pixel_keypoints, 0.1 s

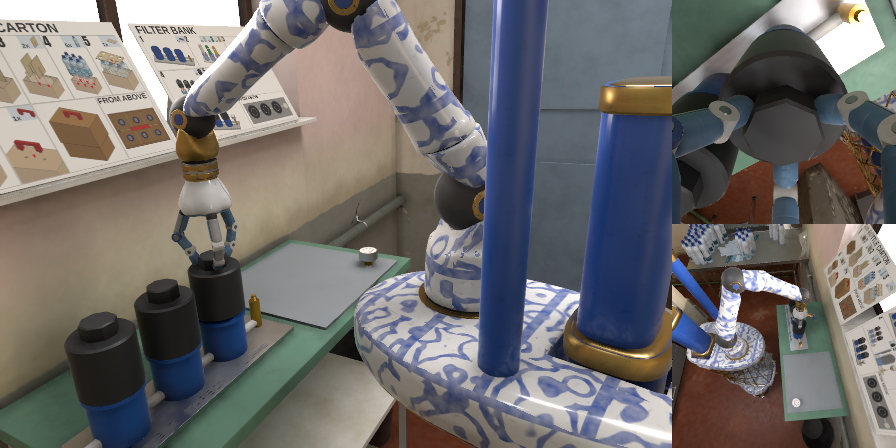R -222 61 893, 5 94 33, 100 -2 -7, 42, tips 0 -30 146, 26 15 147, -24 15 146. Base. Camera 541, -5 -94 -32

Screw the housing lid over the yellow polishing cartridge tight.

R368452499364548499390547500t500512495i485489493m513490493 B500500500
